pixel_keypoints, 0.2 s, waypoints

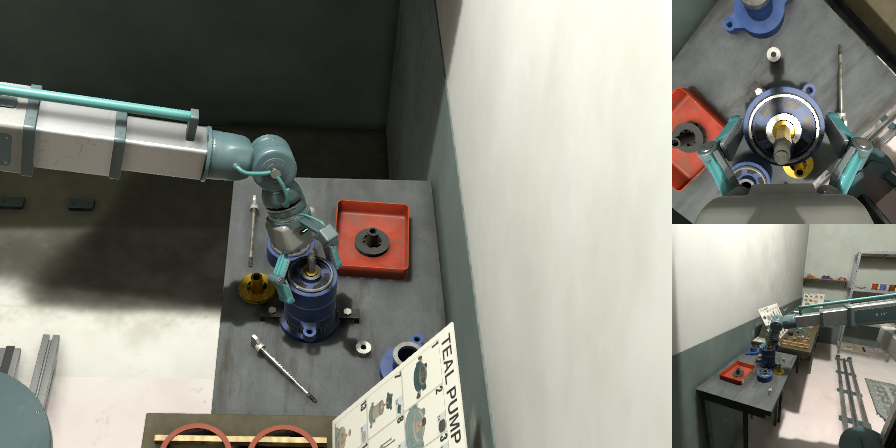R -39 98 1536, 26 84 47, -71 50 -50, 96. Base. Camera 1252, 4 -68 -73

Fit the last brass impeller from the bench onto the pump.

R455495499500559499450615500
